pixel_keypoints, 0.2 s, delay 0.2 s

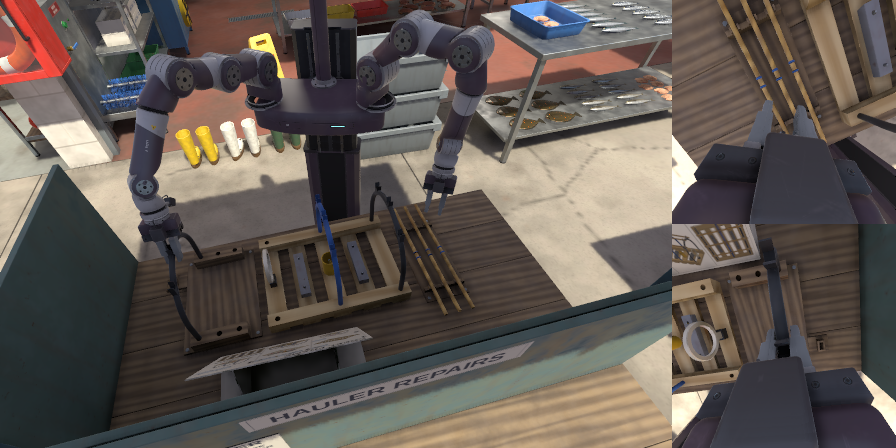R -457 93 978, 12 87 48, -97 21 -12, 19. L 326 -49 1159, -8 87 49, -93 -24 28, 32. Base. Camera 1033, -5 -66 -75

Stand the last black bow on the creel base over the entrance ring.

R319482479339538479331540482 L604427500 B500500500
